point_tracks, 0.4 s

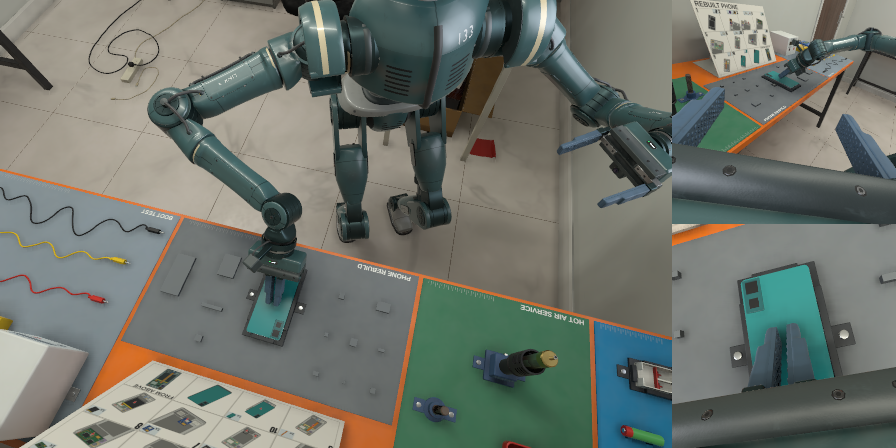R -135 161 772, -15 89 43, -96 -23 14, 8. L 441 -89 629, -94 33 0, -30 -84 45, 110. Base. Camera 797, -2 -44 -90
0: (277.2, 249.8, 0.721)
1: (278.6, 298.9, 0.770)
2: (266.6, 295.5, 0.774)
10: (648.9, 150.0, 0.629)
11: (563.2, 145.3, 0.659)
12: (608.7, 202.5, 0.600)
base: (0.000, 0.000, 0.000)

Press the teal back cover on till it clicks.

0: (277.5, 250.4, 0.724)
1: (279.1, 299.4, 0.773)
2: (266.7, 295.9, 0.777)
